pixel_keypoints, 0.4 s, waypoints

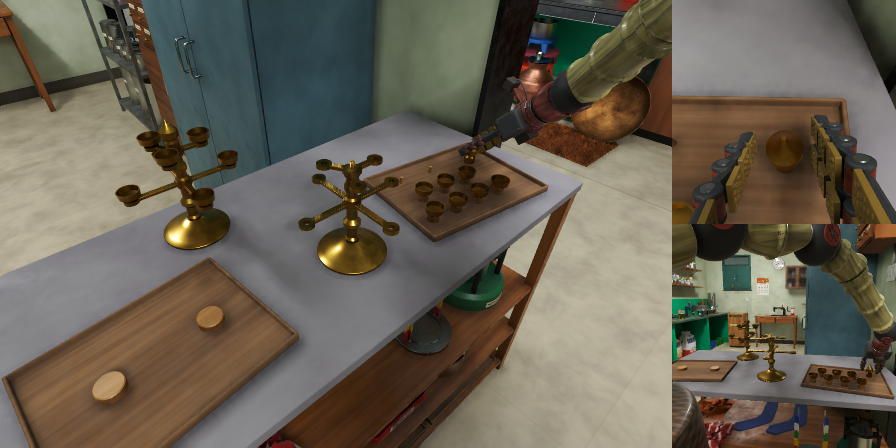R 348 -196 1018, -38 21 90, 82 -37 43, 48. Camera 1348, -2 -78 -63

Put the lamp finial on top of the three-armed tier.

R671359506632391514639386497
